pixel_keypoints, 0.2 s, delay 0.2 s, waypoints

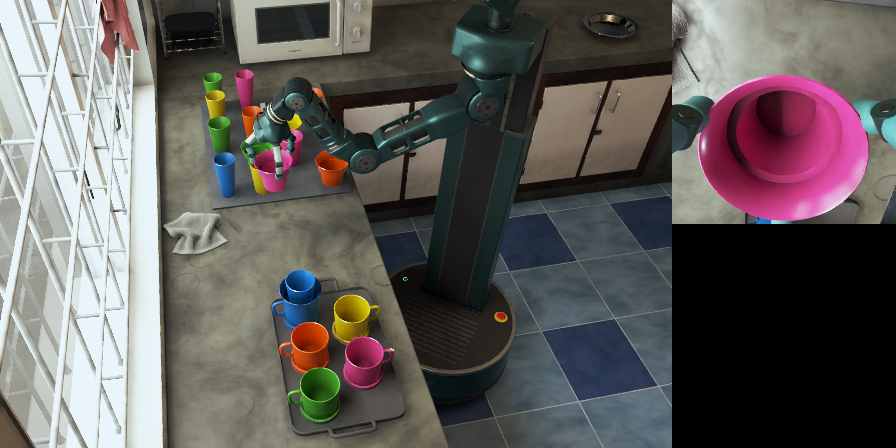R -169 -166 1796, -3 71 70, 97 18 -14, 90, tips 0 -57 152, 45 26 152, -45 26 152. Base. Camera 1375, 1 -72 -69

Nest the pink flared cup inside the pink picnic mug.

R440399445422452442460454452t500510500i488492499m512492499 B500500499
